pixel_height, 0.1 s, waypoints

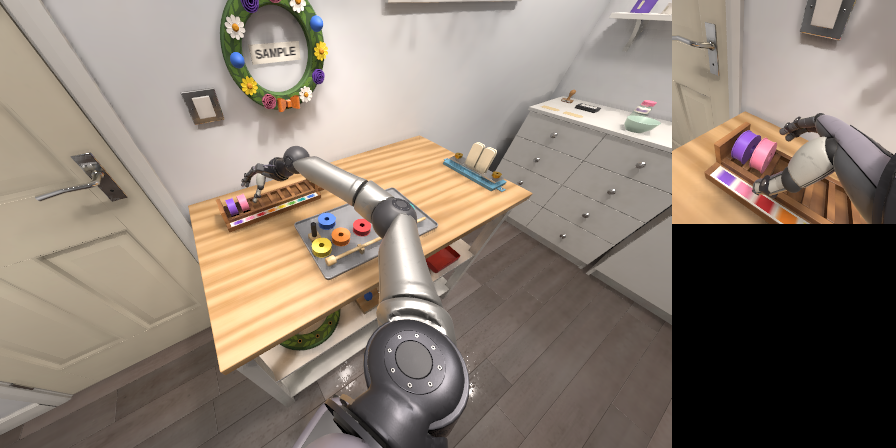R -260 417 549, -56 79 -27, -56 -11 82, 67, tips 12 -1 105, 20 79 106, 6 79 105, -8 34 56. Base. Head -50 45. Camera 516, 0 71 70, 100 0 0

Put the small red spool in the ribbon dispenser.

R271192105522493475500t500501500i500500500m500499500r500500500 B500500500 E503498
